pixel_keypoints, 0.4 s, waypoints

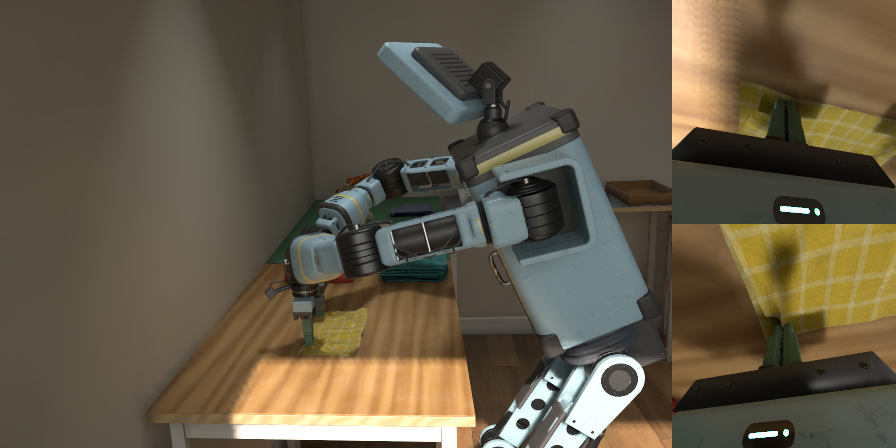R -45 243 1812, 4 97 24, -12 24 -96, 2. L -67 288 1619, 7 97 22, 12 -23 97, 2. Base. Camera 1430, -6 -97 -22

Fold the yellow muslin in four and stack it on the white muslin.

R483565499486625497484627501 L470600499474666497474670501 B500500500
